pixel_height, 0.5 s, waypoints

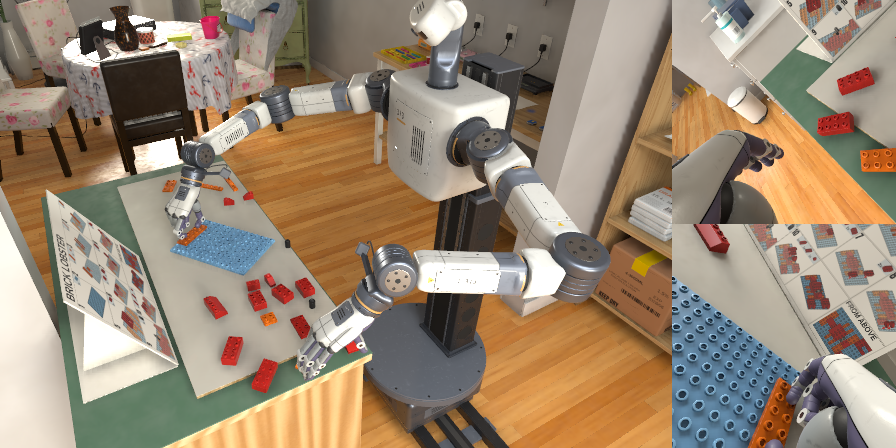R -418 863 1164, 0 100 0, -42 0 -91, 23, tips 19 20 109, 16 74 110, 6 43 74, -10 40 66, -21 39 59. L -10 760 635, 0 100 0, 95 0 31, 96, tips 15 12 123, 21 -106 124, 4 -106 125, -13 -107 122, -28 -104 102. Base. Camera 888, 0 58 81, 100 1 0

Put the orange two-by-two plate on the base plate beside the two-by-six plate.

R191229043500503500503t498498497i500502498m500500500r500500500l500500500 L333355128 B500500500
